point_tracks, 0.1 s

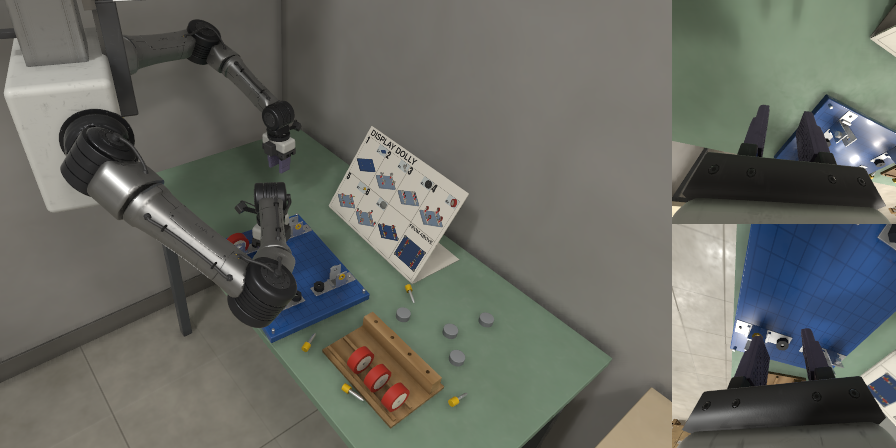R -166 70 1328, -6 77 64, 41 -56 72, 42. L -180 -187 1634, -6 77 63, 76 45 -48, 36. Base. Camera 1052, 6 -77 -63
0: (269.8, 214.1, 1.251)
1: (264.6, 257.7, 1.306)
2: (276.7, 243.3, 1.350)
10: (277.6, 130.5, 1.557)
11: (284.4, 167.5, 1.620)
12: (272.0, 160.5, 1.647)
base: (0.000, 0.000, 0.000)

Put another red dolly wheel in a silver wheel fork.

0: (286.0, 227.4, 1.217)
1: (276.4, 269.6, 1.276)
2: (295.6, 258.4, 1.310)
10: (277.7, 130.5, 1.557)
11: (284.5, 167.6, 1.620)
12: (272.0, 160.6, 1.646)
